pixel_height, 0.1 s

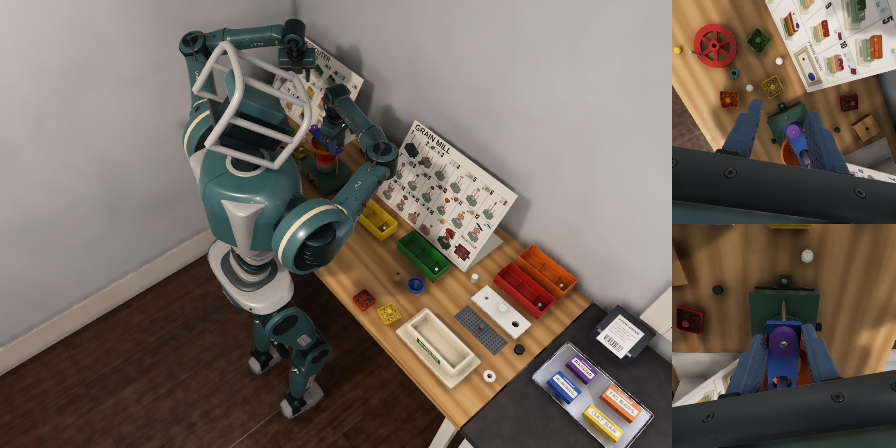R 0 1168 1212, 1 100 0, -59 0 -80, 36. L -121 1008 1364, 0 95 31, 100 0 1, 43. Base. Camera 1371, 0 79 61, 100 0 0

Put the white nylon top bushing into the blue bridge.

R337140234500500500515 L304074363 B500500500
